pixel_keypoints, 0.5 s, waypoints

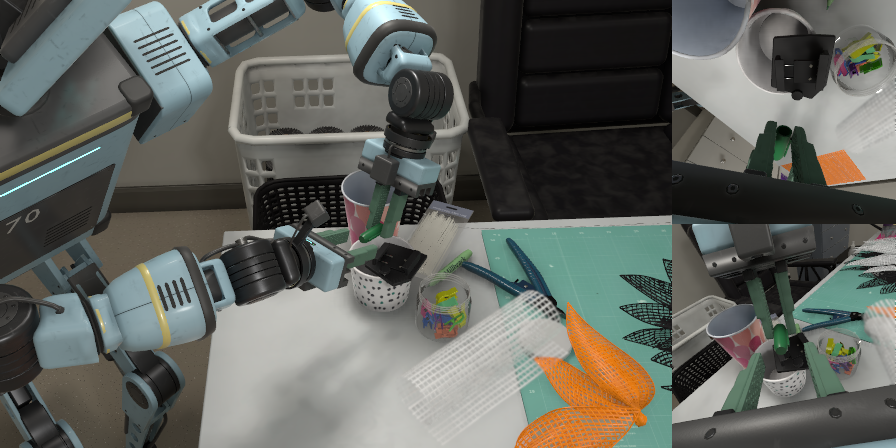R 28 30 1207, 65 -15 75, 73 42 -54, 45. L 68 3 1242, -25 90 36, 72 42 -54, 18. Camera 957, -2 -78 -62

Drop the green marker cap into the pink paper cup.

R444568481485528483517557482 L567325561549433561539426553
